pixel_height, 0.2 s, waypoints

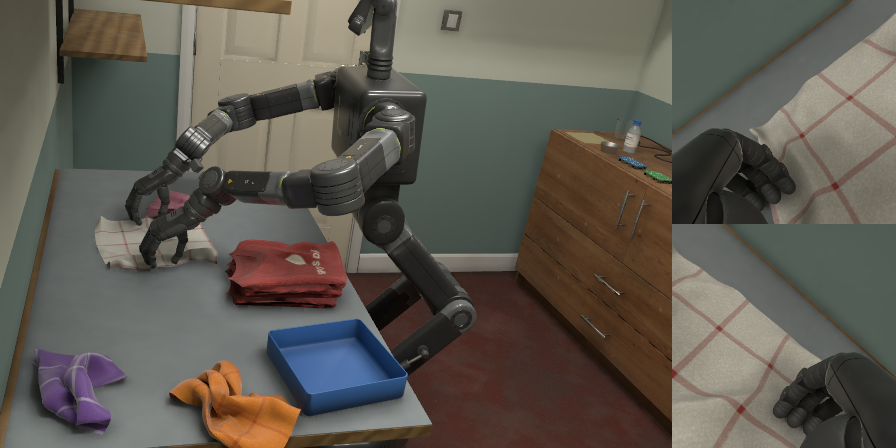R -375 767 1646, -1 100 -7, -90 -4 -44, 33, tips 15 23 124, 21 72 125, 4 72 125, -12 72 122, -28 73 109. L -293 767 1449, -5 100 4, 96 4 28, 33, tips 15 -23 124, 21 -71 125, 4 -72 125, -12 -72 121, -27 -74 109. Base. Camera 784, 5 40 92, 99 -13 0

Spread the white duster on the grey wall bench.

R148219016501500499501t499498500i500500500m500500500r500500500l500500500 L163258015500500499499t498499499i500500500m500500500r500500500l500500500 B500500500
